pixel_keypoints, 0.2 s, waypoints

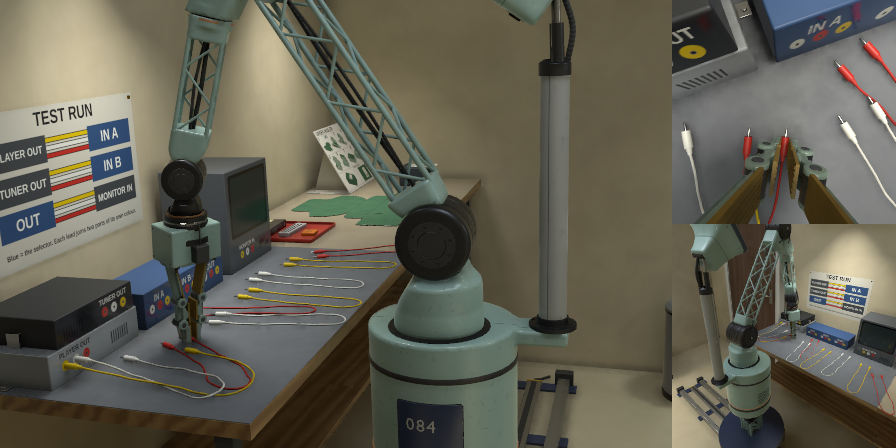R -312 226 1788, -2 95 30, 74 -19 65, 11. Base. Camera 1434, -5 -97 -23

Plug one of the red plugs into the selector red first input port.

R352574500350654502358650498 B500500500
